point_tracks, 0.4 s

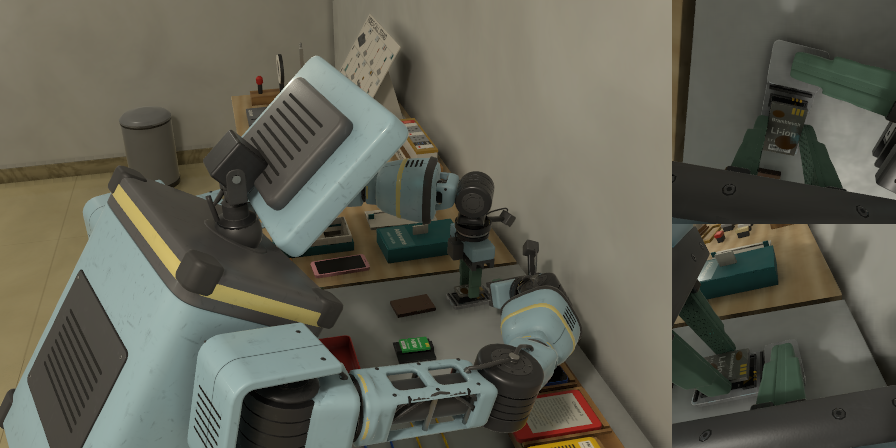R 331 123 1532, -19 -4 98, 97 -17 18, 0. L 270 125 1522, 4 87 50, 25 47 -84, 33. Base. Camera 897, -4 -87 -49
0: (523.7, 291.1, 1.414)
1: (493.4, 284.5, 1.530)
2: (502.5, 282.7, 1.533)
10: (471.5, 233.7, 1.462)
11: (473.8, 292.0, 1.500)
12: (463.2, 277.8, 1.544)
base: (0.000, 0.000, 0.000)

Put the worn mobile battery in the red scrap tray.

0: (523.0, 295.5, 1.420)
1: (492.7, 290.3, 1.536)
2: (501.9, 288.5, 1.539)
10: (472.0, 230.6, 1.461)
11: (470.9, 284.7, 1.511)
12: (466.8, 279.2, 1.529)
